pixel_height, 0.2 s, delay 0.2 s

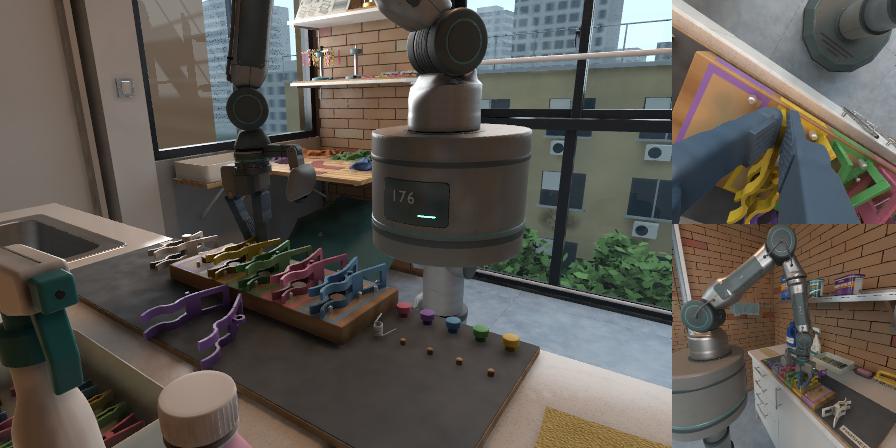R -157 278 841, 2 100 -2, 93 -2 -37, 4. Base. Camera 347, -1 28 96, 100 3 0

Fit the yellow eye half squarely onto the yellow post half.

R259239068500500500515 B500500500
